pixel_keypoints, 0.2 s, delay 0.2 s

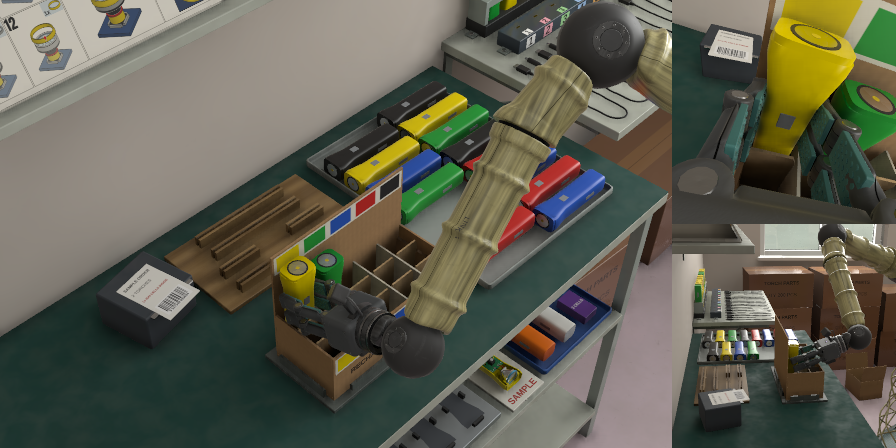R -48 119 1571, -67 -21 71, 70 -50 51, 39. Base. Camera 2108, -1 -72 -69

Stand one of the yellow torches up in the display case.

R521646500450634497486595502 B500500500
